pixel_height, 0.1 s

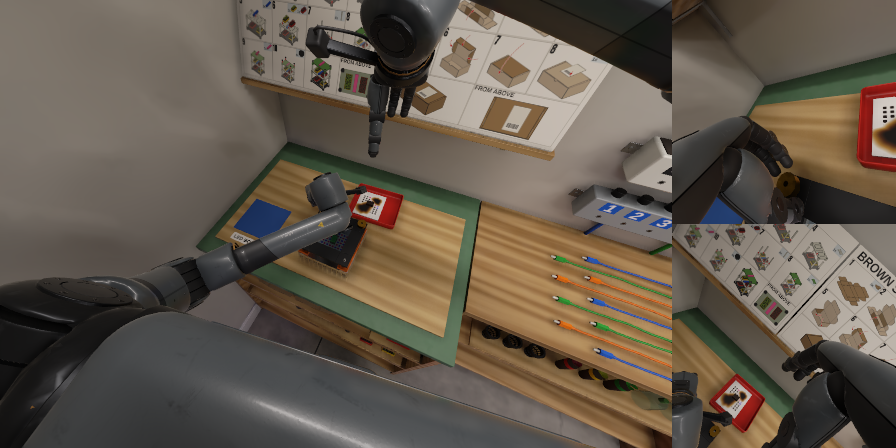R 77 258 377, 0 100 0, 28 0 96, 96, tips 17 -13 122, 29 106 123, 6 107 125, -18 107 121. L -38 606 472, 2 100 0, 38 -1 -93, 35, tips 17 -21 123, 26 -72 125, 6 -73 124, -13 -40 67. Base. Head 16 56. Camera 711, 0 83 56, 100 0 0

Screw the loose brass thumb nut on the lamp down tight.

R379126454 L323206103500447502501t500500501i500500500m500500500r500500499 B500500500 E500500
